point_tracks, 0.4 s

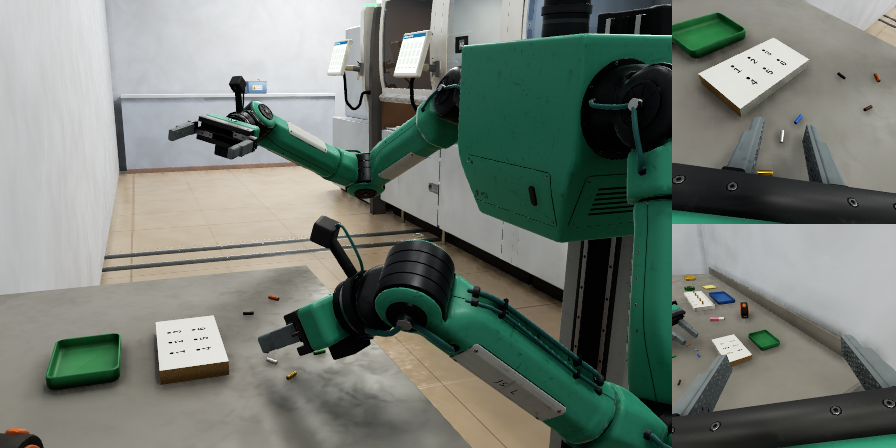R -241 -146 1085, -31 33 -89, -93 -30 21, 110. L -64 135 729, -69 35 64, 61 -19 77, 40. Camera 350, 0 -97 -24
0: (233.0, 129.8, 1.192)
1: (234.3, 152.2, 1.071)
2: (171.1, 132.6, 1.099)
10: (351.5, 308.2, 0.652)
11: (298.4, 326.1, 0.752)
12: (265.1, 342.5, 0.706)

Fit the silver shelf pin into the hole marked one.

0: (232.9, 129.8, 1.192)
1: (234.2, 152.3, 1.071)
2: (171.1, 132.6, 1.099)
10: (351.1, 309.6, 0.653)
11: (297.6, 327.5, 0.752)
12: (265.4, 343.5, 0.708)
